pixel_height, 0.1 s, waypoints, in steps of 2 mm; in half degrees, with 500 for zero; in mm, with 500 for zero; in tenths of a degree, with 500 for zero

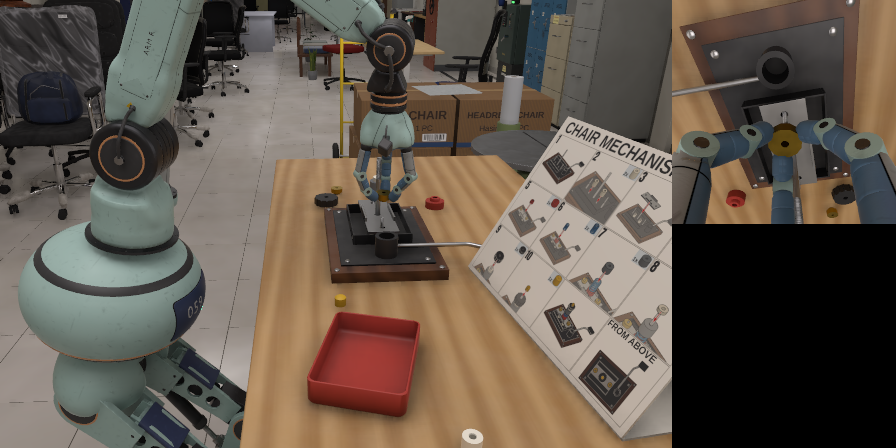R 85 337 947, -1 100 9, -80 -6 59, 21, tips 0 -18 146, 17 10 147, -16 8 146. Base. Camera 1304, 0 39 92, 100 0 0

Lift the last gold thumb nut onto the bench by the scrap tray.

R389189494498553504486t500509496i481489489m514495493 B500500500
